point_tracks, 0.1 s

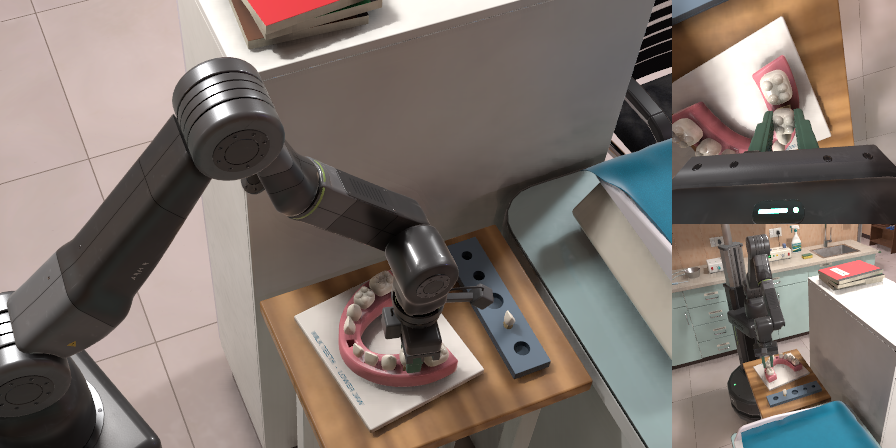R 108 189 1611, -1 61 79, 16 79 -60, 24. Base. Camera 1462, 2 -61 -79
0: (416.1, 308.5, 1.516)
1: (407.1, 341.0, 1.624)
2: (413.3, 367.4, 1.598)
base: (0.000, 0.000, 0.000)

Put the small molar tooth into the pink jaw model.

0: (415.7, 311.6, 1.522)
1: (408.5, 350.9, 1.623)
2: (411.3, 362.8, 1.611)
